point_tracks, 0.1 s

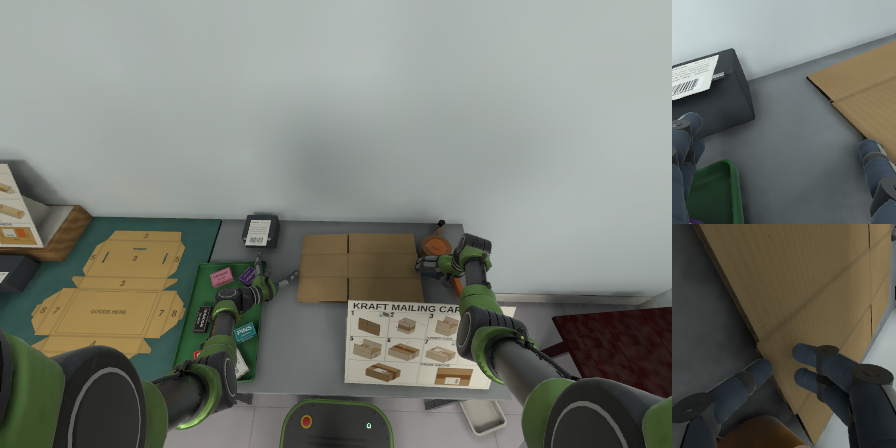R 302 164 1037, -65 23 73, -67 -62 -41, 16, tips 0 -18 146, 12 15 147, -12 15 147. L -212 150 1060, 22 -54 81, 90 43 5, 126, tips 0 73 147, 12 -74 147, -12 -74 147. Base. Camera 977, 0 -59 -81
0: (451.6, 265.1, 0.949)
1: (422.8, 271.9, 1.044)
2: (417.1, 266.3, 1.029)
3: (0.000, -0.018, 0.146)
4: (0.012, 0.015, 0.147)
5: (-0.012, 0.015, 0.147)
10: (262.9, 288.0, 0.962)
11: (294.9, 272.6, 1.063)
12: (258.3, 255.6, 1.057)
13: (0.000, 0.073, 0.147)
14: (0.012, -0.074, 0.147)
15: (-0.012, -0.074, 0.147)
base: (0.000, 0.000, 0.000)

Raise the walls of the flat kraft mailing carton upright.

0: (450.4, 265.1, 0.951)
1: (420.3, 270.7, 1.042)
2: (417.1, 267.5, 1.033)
3: (0.000, -0.010, 0.144)
4: (0.012, 0.015, 0.146)
5: (-0.012, 0.015, 0.146)
10: (263.8, 288.6, 0.965)
11: (295.3, 273.3, 1.067)
12: (258.9, 256.2, 1.058)
13: (0.000, 0.081, 0.143)
base: (0.000, 0.000, -0.001)
